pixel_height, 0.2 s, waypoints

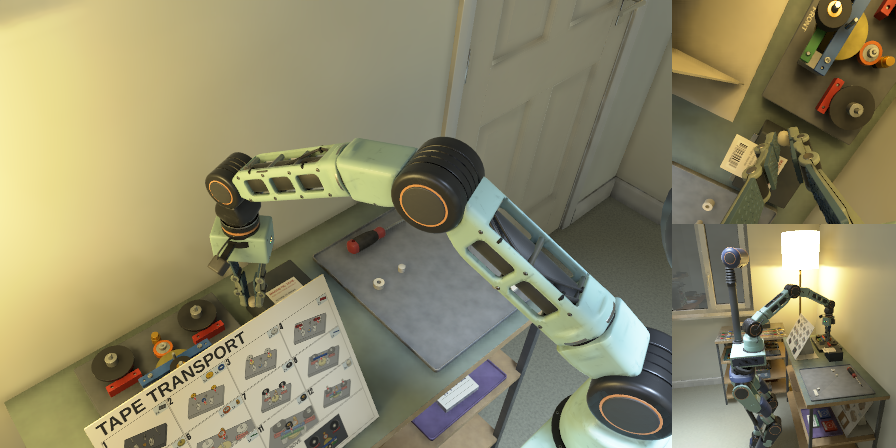R -158 915 755, 0 100 1, -99 0 11, 15. Base. Camera 1056, 0 70 72, 100 0 0

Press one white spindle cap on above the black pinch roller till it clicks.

R227310144500500501494 B500500500
